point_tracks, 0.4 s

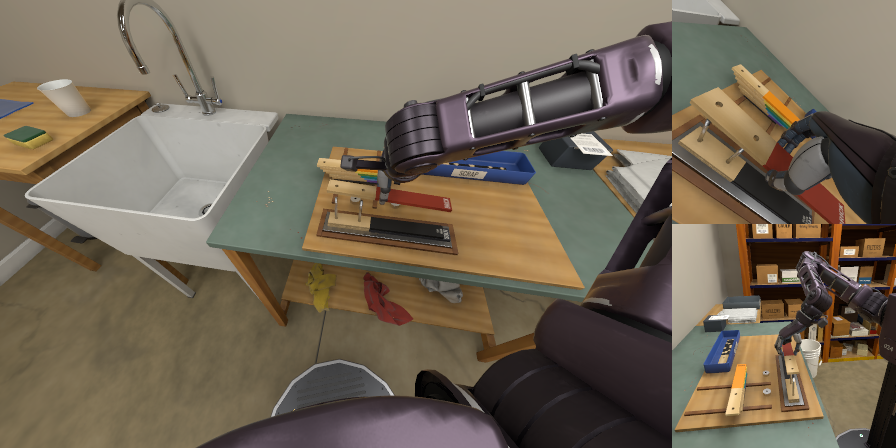R 96 -64 457, 1 62 79, 16 -78 61, 29, tips 13 20 104, 19 61 105, 6 61 105, -8 34 48, -18 34 43. Base. Camera 1305, 0 -62 -78
0: (394.1, 137.6, 0.363)
1: (381.8, 200.2, 0.442)
2: (382.6, 183.6, 0.472)
3: (0.013, 0.020, 0.104)
4: (0.019, 0.061, 0.105)
5: (0.006, 0.061, 0.105)
6: (-0.008, 0.034, 0.048)
7: (-0.018, 0.034, 0.043)
base: (0.000, 0.000, 0.000)

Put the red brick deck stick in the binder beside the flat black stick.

0: (390.4, 141.6, 0.368)
1: (381.1, 200.6, 0.451)
2: (381.5, 188.9, 0.472)
3: (0.014, 0.036, 0.100)
4: (0.019, 0.053, 0.103)
5: (0.005, 0.053, 0.103)
